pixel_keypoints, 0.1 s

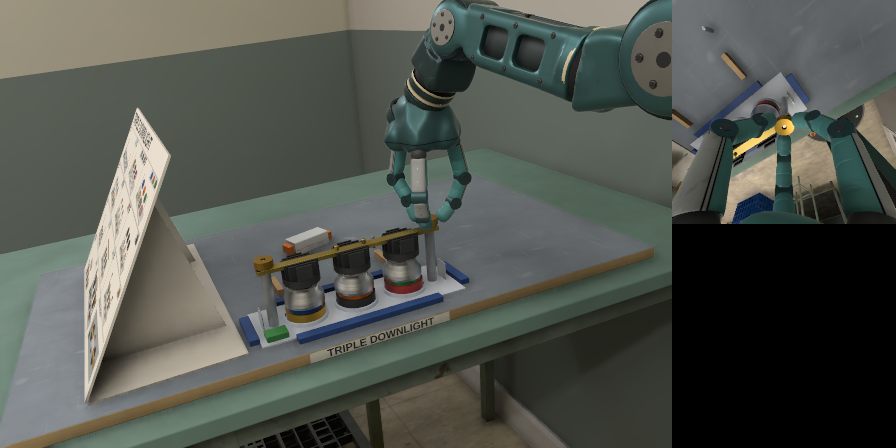R 122 -14 780, 11 93 35, 68 19 -71, 22, tips 0 -19 152, 17 10 152, -17 10 152. Base. Camera 1219, -11 -93 -36

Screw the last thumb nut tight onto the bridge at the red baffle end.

R585350499575481497607486501t500497500i501501500m498501500 B500500500
